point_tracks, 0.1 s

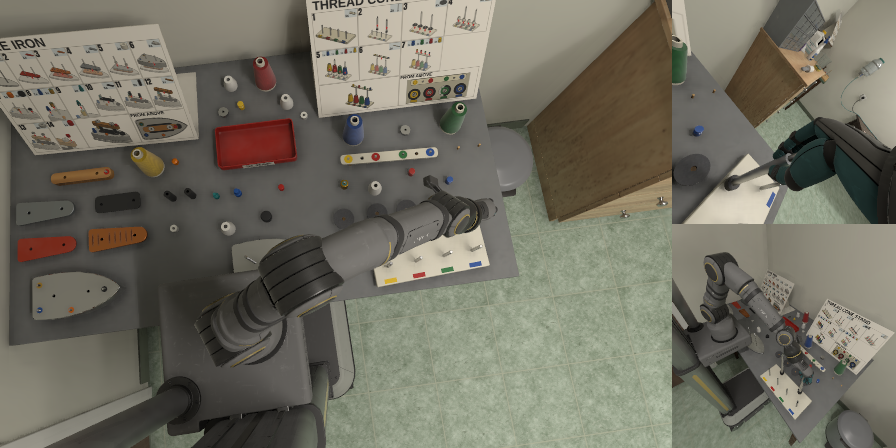R 285 -18 947, -1 19 98, 97 -24 5, 7, tips 13 30 103, 18 50 105, 4 50 104. Base. Camera 1095, 0 -20 -98
0: (488.2, 201.0, 0.829)
1: (462.8, 216.3, 0.946)
2: (474.9, 213.3, 0.948)
3: (0.013, 0.030, 0.103)
4: (0.018, 0.050, 0.105)
5: (0.004, 0.050, 0.104)
base: (0.000, 0.000, 0.000)

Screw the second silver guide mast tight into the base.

0: (488.4, 200.7, 0.829)
1: (464.4, 213.5, 0.947)
2: (473.7, 215.3, 0.946)
3: (0.014, 0.040, 0.100)
4: (0.018, 0.042, 0.102)
5: (0.004, 0.047, 0.103)
